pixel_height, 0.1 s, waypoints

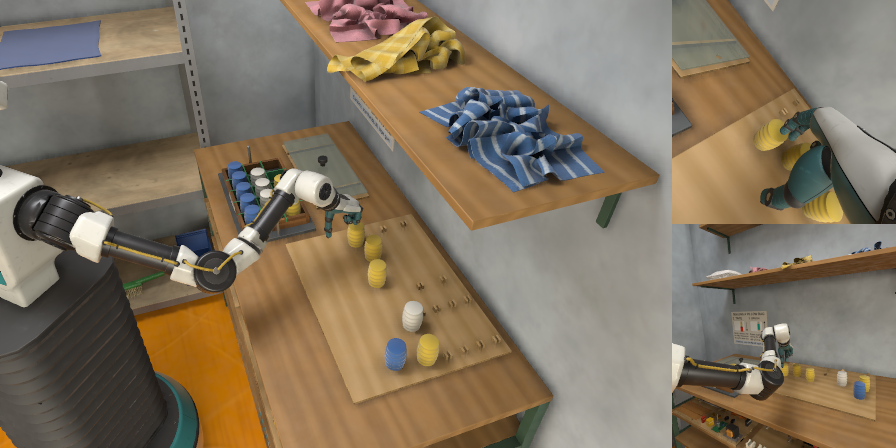R 16 1000 1154, 0 100 0, 74 0 67, 76, tips 15 1 124, 24 93 126, 6 92 126, -10 40 66, -21 39 59. Base. Camera 1116, 0 65 76, 100 0 0

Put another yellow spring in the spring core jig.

R360241114499511499499t500500500r500500500l500500499 B500500500
